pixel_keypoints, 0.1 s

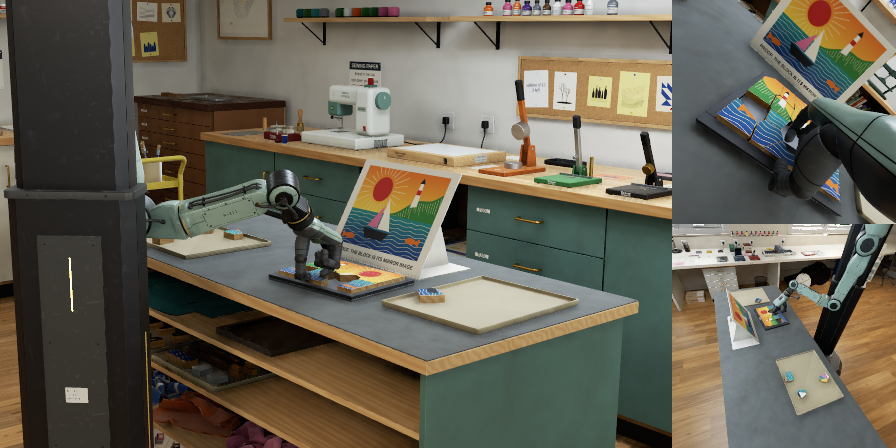R -45 131 2299, 0 98 19, 69 -14 71, 19, tips 22 30 129, 23 83 131, 8 53 79, -13 50 70. Base. Camera 599, 0 -98 -20

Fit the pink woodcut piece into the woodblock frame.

R480503499475579500485576498t500499500i500500500m500499508r500498508 B500500500
